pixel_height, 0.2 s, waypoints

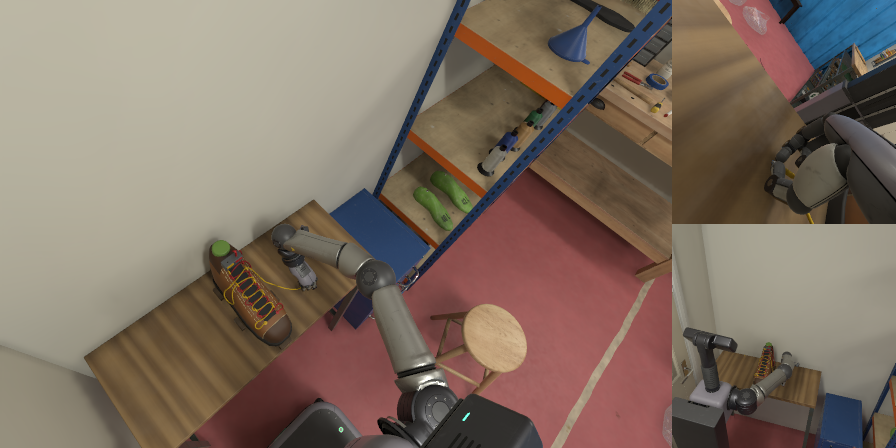R 78 1033 408, -2 100 -2, 72 0 -70, 0, tips 14 31 91, 16 44 92, 6 37 54, -8 35 49. Base. Camera 1043, 14 84 52, 99 -17 0

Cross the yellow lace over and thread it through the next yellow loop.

R302285000501500498501t501504498i501494497m500500500r500500500 B500500500
